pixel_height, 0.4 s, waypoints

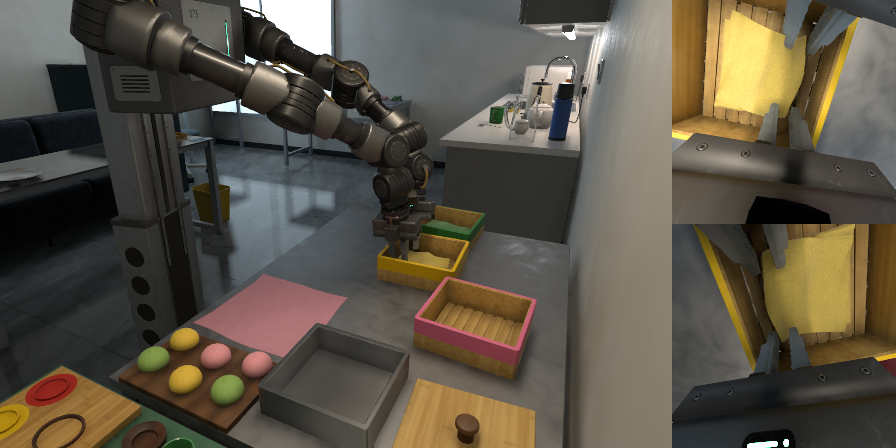R 158 496 980, 13 99 8, 89 -8 -45, 16. L 199 493 1062, -5 96 -26, -89 8 44, 16. Base. Camera 548, 0 38 93, 100 1 0

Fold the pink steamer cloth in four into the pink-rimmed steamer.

R387225141496499500500 L402209143504500496500 B500500500
